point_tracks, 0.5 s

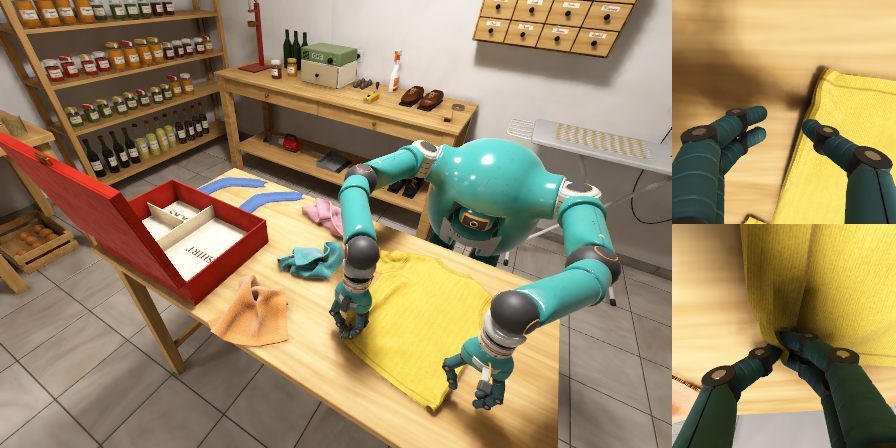R 26 258 774, -12 85 52, 85 35 -38, 0, tips 0 -9 146, 12 4 146, -12 4 148. L 270 344 652, -12 84 53, -86 -36 37, 34, tips 0 26 145, 12 -24 147, -12 -25 147. Base. Camera 714, 5 -78 -63
0: (352.9, 292.4, 0.711)
1: (342.2, 326.2, 0.778)
2: (349.3, 330.2, 0.770)
3: (0.000, -0.009, 0.146)
4: (0.012, 0.004, 0.146)
5: (-0.012, 0.004, 0.148)
10: (487.6, 353.5, 0.589)
11: (452.9, 382.4, 0.662)
12: (479.1, 396.8, 0.642)
13: (0.000, 0.026, 0.145)
14: (0.012, -0.024, 0.147)
15: (-0.012, -0.025, 0.147)
base: (0.000, 0.000, 0.000)

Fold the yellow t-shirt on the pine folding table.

0: (349.3, 291.3, 0.717)
1: (338.9, 325.0, 0.783)
2: (345.9, 328.9, 0.775)
3: (0.000, 0.020, 0.128)
4: (0.012, -0.017, 0.135)
5: (-0.012, -0.020, 0.134)
10: (483.3, 351.2, 0.591)
11: (449.7, 380.9, 0.663)
12: (474.0, 394.2, 0.645)
13: (0.000, 0.025, 0.145)
14: (0.012, -0.023, 0.147)
15: (-0.012, -0.023, 0.147)
